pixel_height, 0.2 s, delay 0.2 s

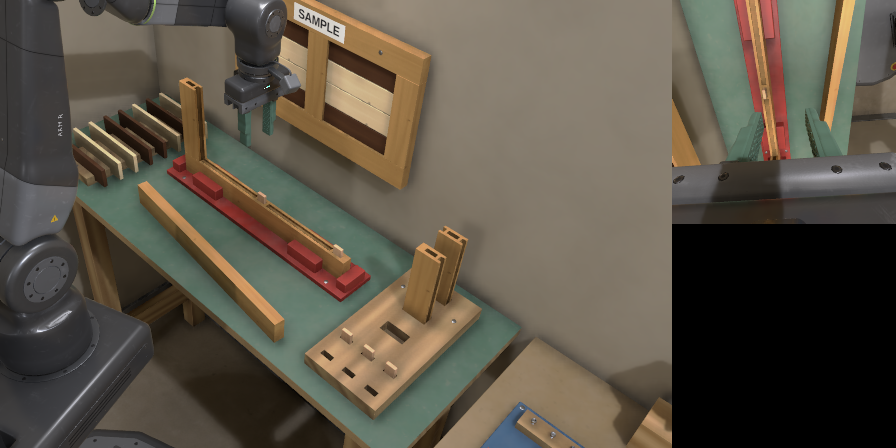R -89 702 1024, -1 100 1, -68 0 -74, 44. Base. Camera 973, 5 66 75, 100 -8 0

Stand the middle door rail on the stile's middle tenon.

R302158261499500499500 B500500500
